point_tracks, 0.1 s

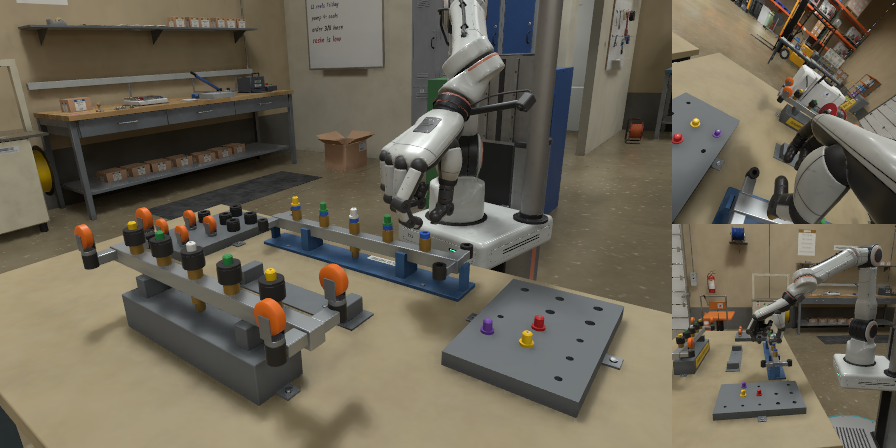R 148 5 791, 0 96 29, -76 19 -63, 12, tips 24 43 155, 25 91 156, 9 62 105, -14 57 94, -30 56 85. Base. Camera 402, -5 -94 -33
0: (427.7, 154.1, 0.756)
1: (429.4, 224.0, 0.801)
2: (417.0, 227.7, 0.780)
3: (0.024, 0.043, 0.155)
4: (0.025, 0.091, 0.156)
5: (0.009, 0.062, 0.105)
6: (-0.014, 0.057, 0.094)
7: (-0.030, 0.056, 0.085)
base: (0.000, 0.000, 0.000)

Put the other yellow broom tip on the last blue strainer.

0: (452.3, 164.2, 0.713)
1: (452.4, 237.6, 0.757)
2: (438.7, 241.4, 0.739)
3: (0.024, 0.042, 0.154)
7: (-0.029, 0.056, 0.085)
